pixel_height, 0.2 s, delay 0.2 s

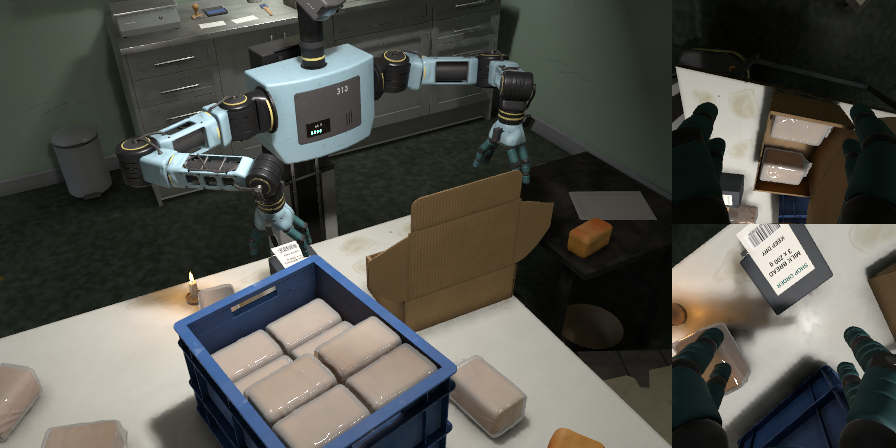R -175 857 1167, 3 97 22, 99 0 -14, 104, tips 18 -60 131, 19 60 131, -19 60 131, -19 -60 131. L 370 811 1377, -8 99 -6, 59 0 -81, 112, tips 18 66 131, 19 -66 131, -19 -66 131, -19 66 131. Base. Camera 1064, -3 57 82, 100 6 0

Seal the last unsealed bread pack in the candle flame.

R281244207500500500499t500500500i500500500m500500500r500501500 L501170252t500500500m500500500r500500500 B488482506
